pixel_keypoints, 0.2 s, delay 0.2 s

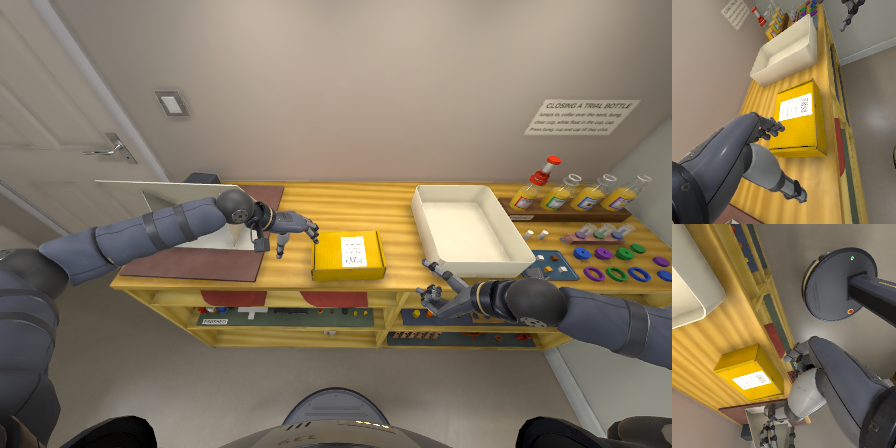R 213 132 559, -57 -39 72, 1 87 49, 49, tips 15 3 124, 15 91 126, 6 43 74, -10 40 66, -22 39 60. L -107 64 647, 1 66 76, -88 37 -31, 94, tips 15 8 124, 21 -101 126, 4 -101 125, -13 -101 121, -28 -101 104. Base. Head 0 49. Camera 1539, 0 -66 -75

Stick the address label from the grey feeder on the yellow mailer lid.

R637629500589564503585594497t500500500i500500500m500500500r500500500l500500500 L434495452426556451460526464t500500500i500500500m500500500r500500500l500501501 B500500500
